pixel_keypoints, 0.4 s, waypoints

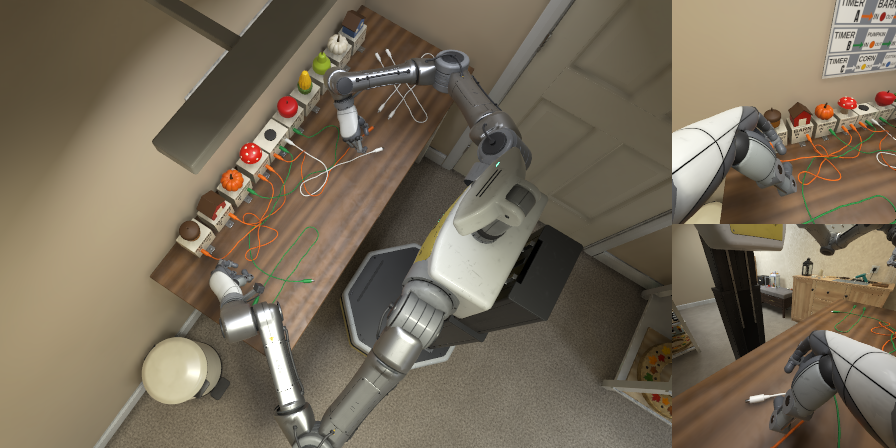R 103 -275 1600, 49 32 81, -13 95 -30, 24, tips 15 23 122, 17 78 124, 6 47 80, -11 43 72. L -263 123 1318, 25 -19 95, 84 53 -11, 5, tips 17 -36 122, 18 -66 124, 7 -47 80, -11 -44 72. Base. Camera 1513, 6 -29 -96

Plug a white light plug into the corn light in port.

R519375514532380518536393520t500500500i500500500m500500500r500500500 L384585500407568500402563500t500500500i500501500m500500500r500500500 B500500500
